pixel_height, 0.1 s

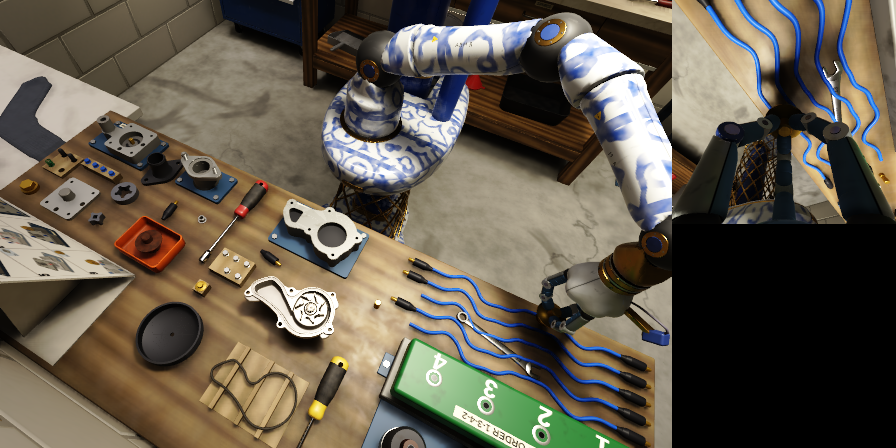R 430 594 213, 0 100 0, -100 0 -4, 14, tips 0 -14 147, 13 8 147, -14 8 146. Base. Camera 671, 5 84 55, 100 -5 0

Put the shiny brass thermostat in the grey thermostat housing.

R558297121500500500486t500512494i484491491m514492492 B500500500
